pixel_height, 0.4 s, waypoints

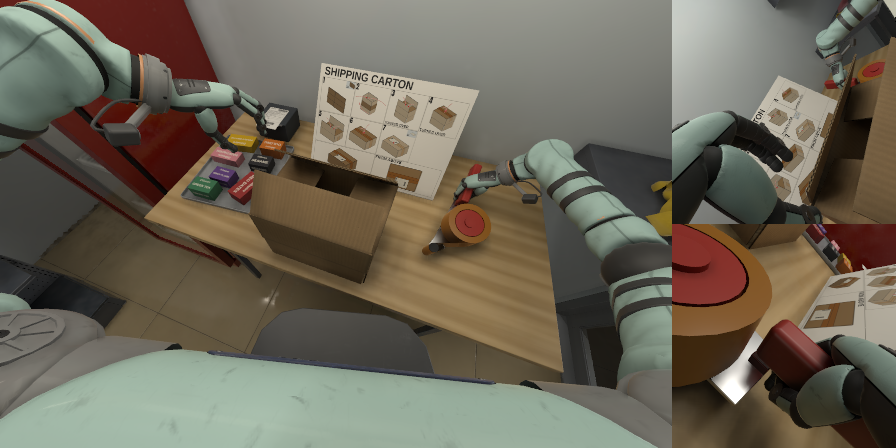R 379 542 409, 0 100 1, -94 0 34, 0, tips 24 54 88, 24 53 103, 6 28 71. L -154 252 323, 22 97 13, -84 26 -48, 44, tips 13 -11 105, 17 -68 105, 3 -67 105. Base. Camera 572, 0 86 51, 100 1 0

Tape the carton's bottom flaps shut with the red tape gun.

R477177126500501500500t506513487i493482492m497501497 L245137321500500500501t500500500 B500500500
